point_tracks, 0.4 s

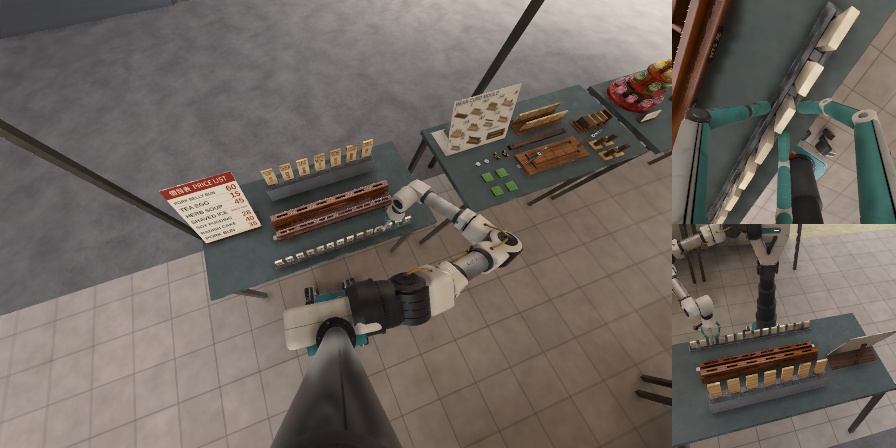R 276 3 1177, 0 36 93, 33 88 -34, 38, tips 0 -26 200, 22 13 200, -22 12 200. Base. Camera 1158, -1 -36 -93
0: (392.9, 214.6, 1.065)
1: (385.3, 218.7, 1.187)
2: (389.8, 228.4, 1.167)
3: (0.000, -0.026, 0.200)
4: (0.022, 0.013, 0.200)
5: (-0.022, 0.012, 0.200)
base: (0.000, 0.000, 0.000)

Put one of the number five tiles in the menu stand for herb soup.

0: (392.9, 214.5, 1.065)
1: (385.7, 219.6, 1.185)
2: (389.3, 227.4, 1.169)
3: (0.000, -0.020, 0.200)
4: (0.016, 0.010, 0.200)
5: (-0.016, 0.010, 0.200)
